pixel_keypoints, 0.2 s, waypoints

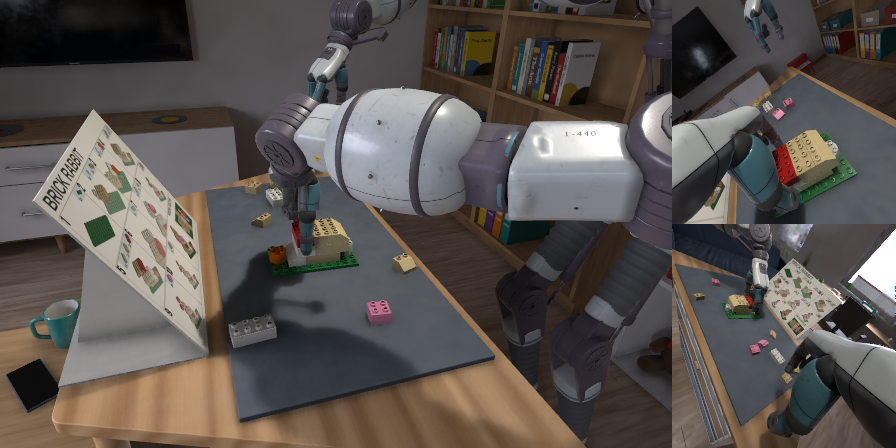R -21 -276 1146, -1 88 47, -64 36 -68, 48, tips 21 11 153, 21 105 154, 9 54 92. L -63 13 833, 0 88 48, 24 47 -85, 49, tips 21 -11 153, 22 -105 154, 9 -55 90. Camera 471, 1 -88 -47

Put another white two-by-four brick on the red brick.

R491262500498333498483340502t501498500i500500500m500500500 L463420501469525498462496503t500500500i500500500m500501502
